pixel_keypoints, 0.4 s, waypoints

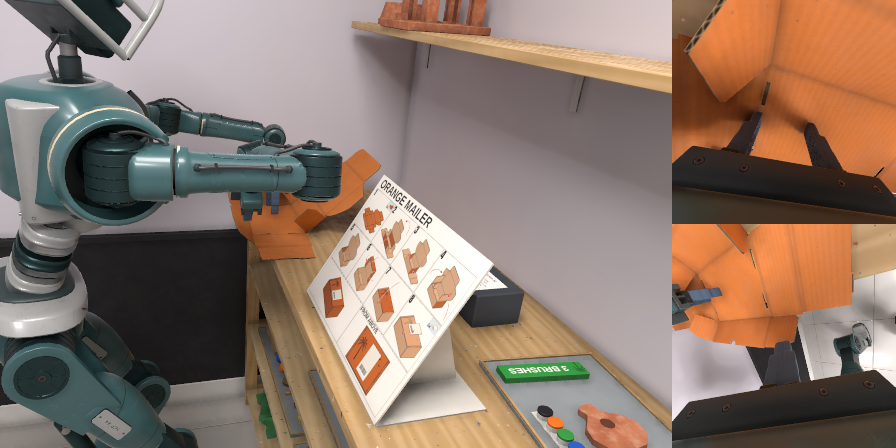R -215 -22 1353, -19 59 79, 16 81 -56, 0. L -189 -54 1646, -7 93 37, 32 38 -87, 59. Base. Camera 1408, 8 -93 -37

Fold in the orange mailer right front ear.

R396481505392513508393524509 L436420505438486502431471507 B500500500
